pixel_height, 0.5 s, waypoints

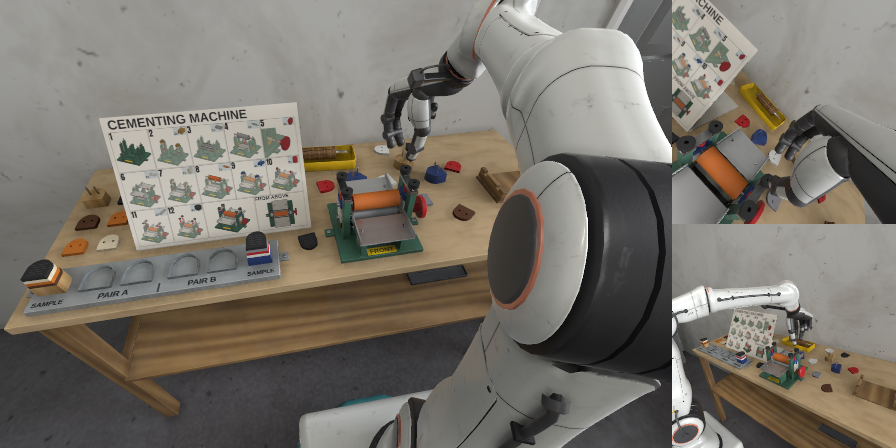R 150 381 614, 1 100 0, -42 0 91, 39, tips 21 36 177, 34 97 178, 9 96 178, -14 57 94, -31 55 84. Base. Head -10 46. Camera 588, 0 72 70, 100 0 0

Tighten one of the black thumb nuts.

R401142210499418501499t500500500m500501500r500500499l500500500 B500500500 E501500
